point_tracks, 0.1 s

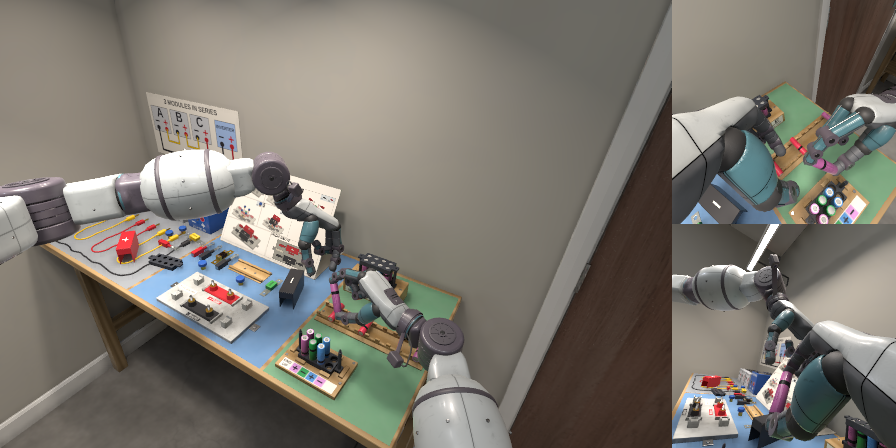R 6 167 851, -72 21 66, -16 -98 13, 40, tips 21 15 153, 22 95 154, 9 56 78. L -33 100 884, 3 99 9, -78 8 -62, 24, tips 21 -27 153, 22 -89 155, 9 -54 92. Base. Camera 1622, 4 -86 -50
0: (379.2, 290.9, 0.772)
1: (339.6, 308.5, 0.848)
2: (335.4, 282.3, 0.855)
3: (0.021, 0.015, 0.153)
4: (0.022, 0.095, 0.154)
5: (0.009, 0.056, 0.078)
10: (319.3, 215.0, 0.873)
11: (313.6, 266.4, 0.871)
12: (328.5, 263.5, 0.898)
13: (0.021, -0.027, 0.153)
14: (0.022, -0.089, 0.155)
15: (0.009, -0.054, 0.092)
base: (0.000, 0.000, 0.000)

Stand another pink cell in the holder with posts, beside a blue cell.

0: (378.9, 291.1, 0.772)
1: (338.8, 305.4, 0.849)
2: (335.7, 285.9, 0.854)
3: (0.022, 0.028, 0.152)
4: (0.022, 0.083, 0.154)
10: (324.6, 217.2, 0.862)
11: (318.8, 269.2, 0.860)
12: (333.8, 266.1, 0.888)
13: (0.022, -0.027, 0.153)
15: (0.009, -0.054, 0.093)
